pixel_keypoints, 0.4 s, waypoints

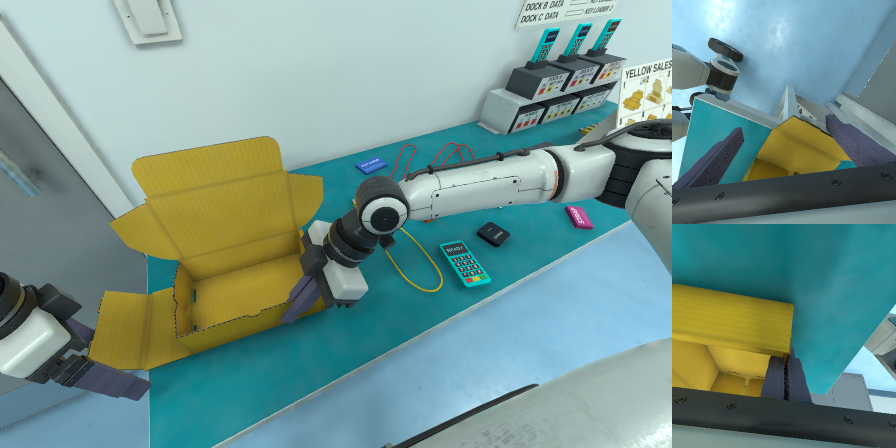R -82 155 480, -54 70 47, 35 70 -63, 3. L -335 206 412, 8 65 75, -85 -35 40, 128. Base. Head -20 46. Camera 486, 0 -70 -72

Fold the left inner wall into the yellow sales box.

R488571512452627505454640513 L240645513282655512331734504 B500500500
